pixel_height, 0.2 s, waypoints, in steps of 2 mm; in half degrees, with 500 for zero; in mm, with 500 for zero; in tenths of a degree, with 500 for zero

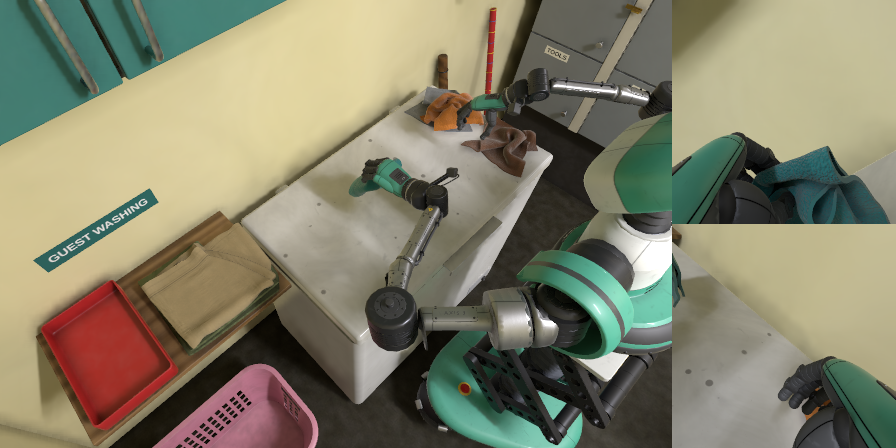R 364 905 938, -13 99 -6, -83 -8 56, 55, tips 15 12 124, 21 82 125, 4 82 125, -13 82 121, -28 84 109. L 76 899 764, -41 79 47, 58 62 -53, 5, tips 16 -48 119, 19 -68 126, 4 -68 125, -13 -63 122, -28 -63 109. Base. Camera 1906, -3 83 56, 100 4 0

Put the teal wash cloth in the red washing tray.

R471129500500500500499t500500500i500500500m500500500r500500500l500499500 L364181506501498501495t505474484i500527490m500511495r500502499 B500500500
